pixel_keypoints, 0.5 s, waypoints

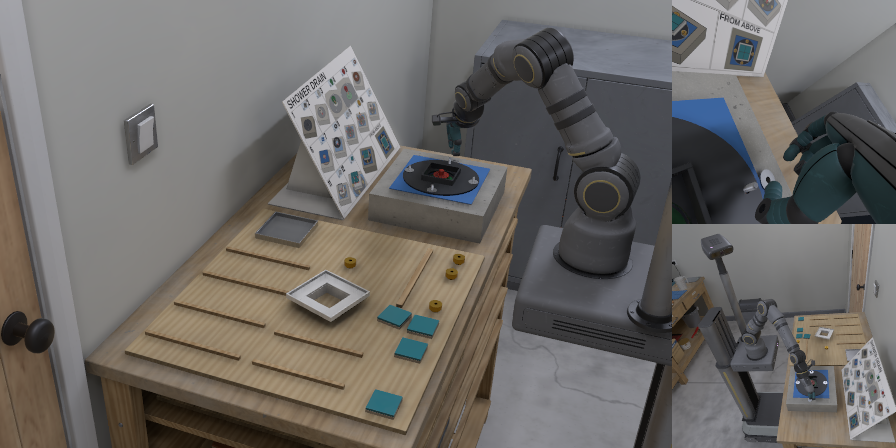R 280 -172 1995, 0 87 49, -6 -49 87, 15, tips 14 20 91, 14 59 91, 6 37 62. Base. Camera 947, 2 -86 -50

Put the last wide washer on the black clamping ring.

R618320499619392503611387497t500500500i500500500m500499500 B500500500
